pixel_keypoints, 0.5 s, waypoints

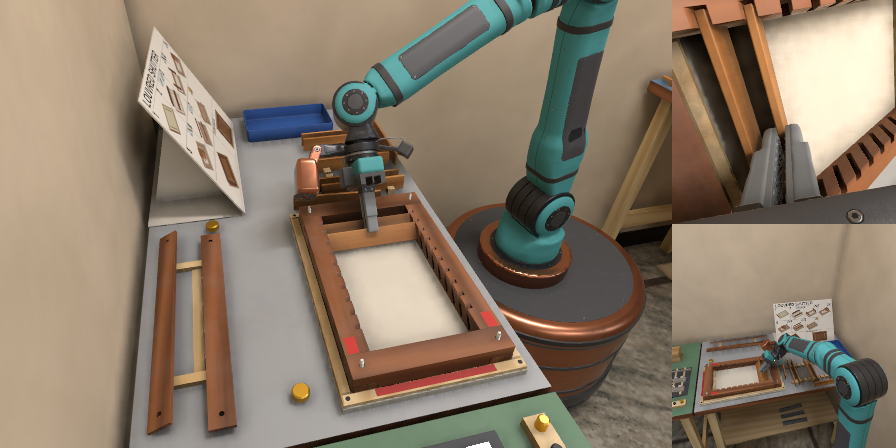R 66 3 902, 14 99 -2, 19 -4 -98, 5. Camera 607, 2 -78 -62

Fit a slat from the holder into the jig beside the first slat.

R525408500531502509537502492
